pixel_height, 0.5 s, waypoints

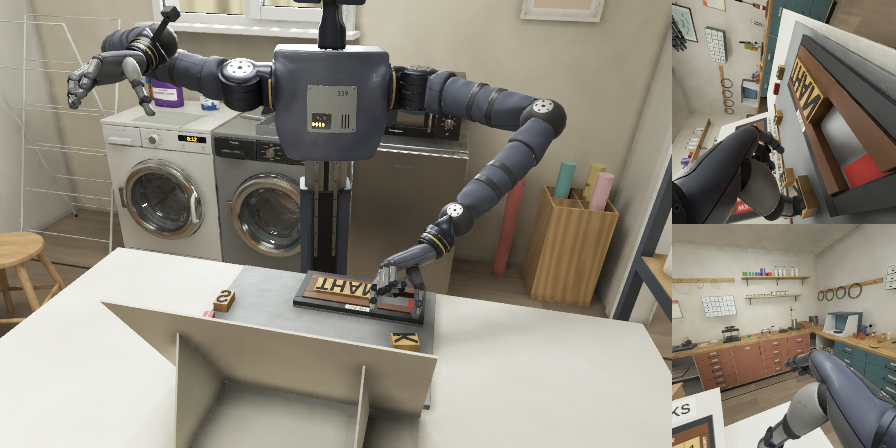R -382 196 843, 26 64 -72, -76 -33 -56, 96, tips 15 -12 123, 21 106 124, 4 106 125, -13 107 122, -28 104 102. L 132 563 758, -11 75 -65, 99 11 -5, 44, tips 15 -6 124, 15 -87 125, 6 -44 74, -10 -40 66, -21 -39 60. Base. Camera 627, 1 45 89, 100 -3 0

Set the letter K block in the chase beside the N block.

R115102432 L405326057492490488501t500500500i500500500m500500500r500500500l500500500 B500500500
